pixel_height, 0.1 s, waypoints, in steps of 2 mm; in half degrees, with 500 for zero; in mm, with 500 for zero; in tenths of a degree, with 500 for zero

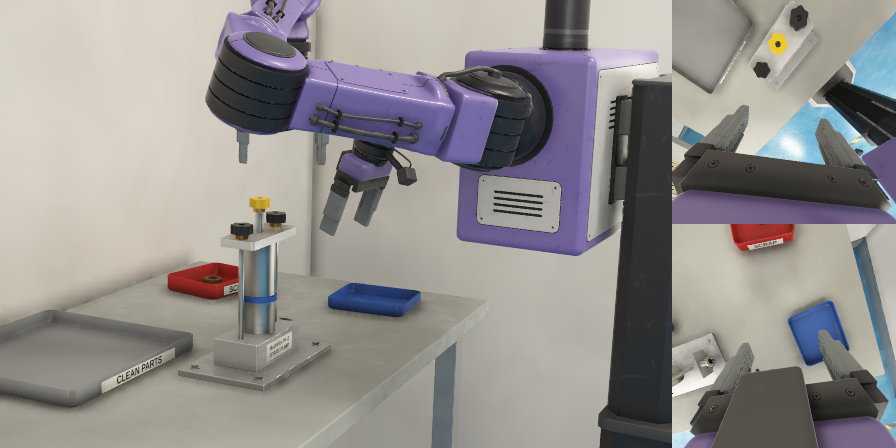R 27 365 1874, -29 94 20, 56 0 83, 94. L -67 203 1506, -1 100 1, 100 0 9, 94. Base. Camera 1348, 1 19 98, 100 -3 0

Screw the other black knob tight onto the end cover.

R345221491501500500500 L281154572499500500500 B500500500
